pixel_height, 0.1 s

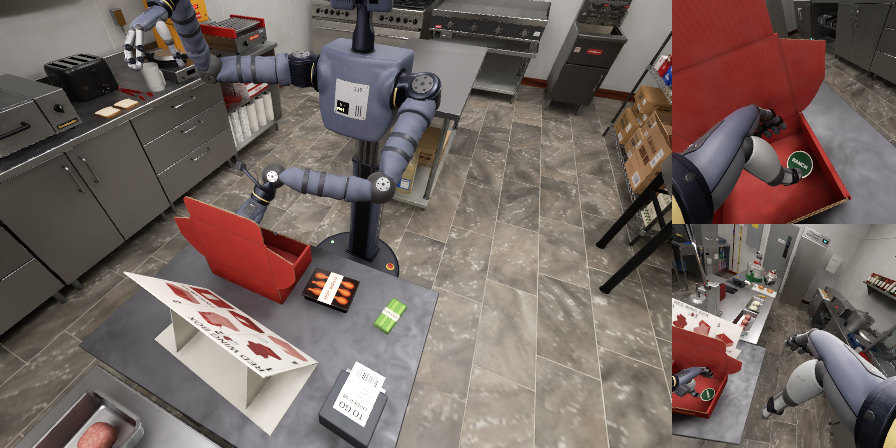R -459 283 880, 14 93 -34, -56 -21 -80, 96, tips 15 -12 123, 21 106 124, 4 106 125, -13 107 122, -28 104 102. L -303 711 678, -36 93 11, 43 6 90, 68, tips 15 -5 124, 21 -88 125, 4 -88 126, -12 -89 122, -27 -91 109. Base. Camera 845, 0 70 71, 100 0 0

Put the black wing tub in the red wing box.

R160063562500500500500t500500500i500500500 L249234146499499498500t500500500m500500500r500500500l499500500 B500500500
